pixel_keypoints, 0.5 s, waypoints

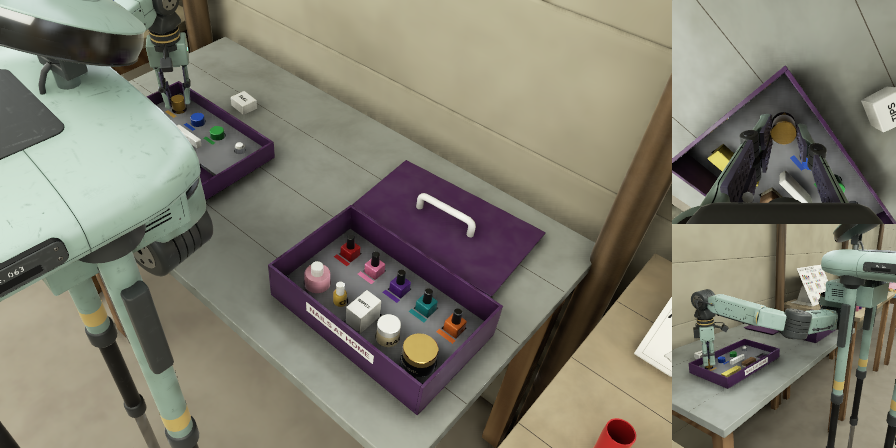R -371 -298 1481, -1 70 71, 99 -10 11, 30. Base. Camera 914, 1 -70 -71

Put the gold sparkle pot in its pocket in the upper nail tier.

R333247506334316506351313505 B500500500
